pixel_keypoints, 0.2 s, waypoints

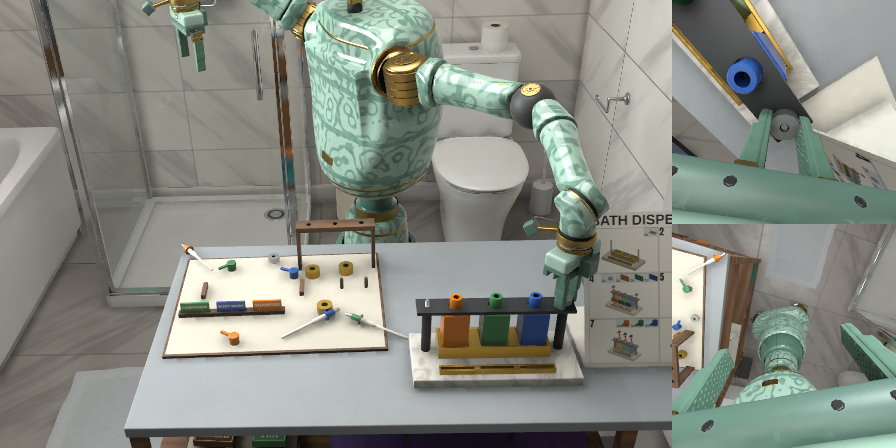R -347 -400 1829, 4 85 53, -47 -45 76, 110. L 435 142 1432, 3 85 53, 75 -37 55, 25. Base. Camera 1032, -3 -85 -53

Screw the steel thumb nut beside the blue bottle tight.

R350179501366264501348241501 L734530500730602498719614502 B500500500
